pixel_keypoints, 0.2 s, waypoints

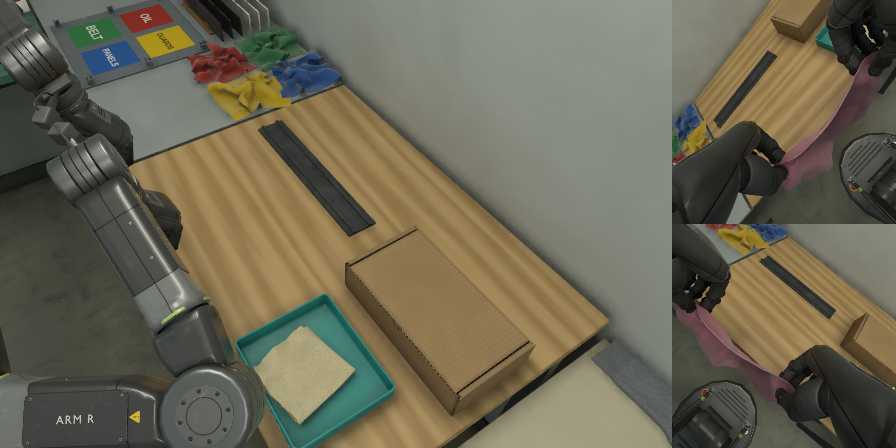R -306 31 799, -40 67 62, 63 -29 72, 0, tips 16 47 121, 21 57 125, 4 55 124, -13 52 122, -28 54 110. L -405 -86 899, -35 70 63, -88 -1 -47, 0, tips 10 -50 120, 18 -54 126, 4 -57 126, -13 -48 122, -27 -51 109. Base. Camera 841, 0 -65 -76

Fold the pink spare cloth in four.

R321470531303550531314544530t501512495i499489496m500497499r500501500l500501500 L278364528269444528281444527t509480490i502518491m501511495r500499500l500499500 B500500500
